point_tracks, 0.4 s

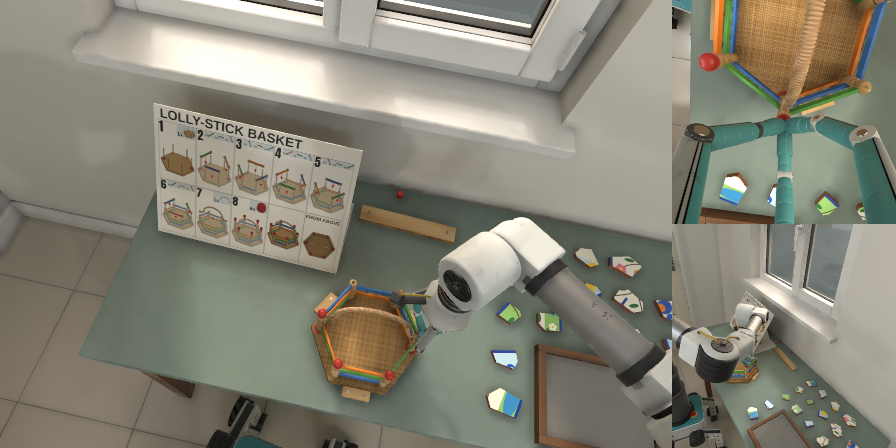R 162 198 854, -7 47 88, 52 -73 43, 0, tips 0 -5 199, 5 3 200, -5 4 199. Base. Camera 972, 6 -47 -88
0: (440.7, 310.9, 0.748)
1: (420.8, 335.4, 0.849)
2: (425.6, 326.4, 0.858)
3: (0.000, -0.005, 0.199)
4: (0.005, 0.003, 0.200)
5: (-0.005, 0.004, 0.199)
base: (0.000, 0.000, 0.000)

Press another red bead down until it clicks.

0: (440.5, 310.5, 0.750)
1: (420.8, 335.2, 0.851)
2: (425.5, 326.1, 0.859)
3: (0.000, 0.001, 0.197)
4: (-0.003, -0.002, 0.196)
5: (0.003, -0.001, 0.196)
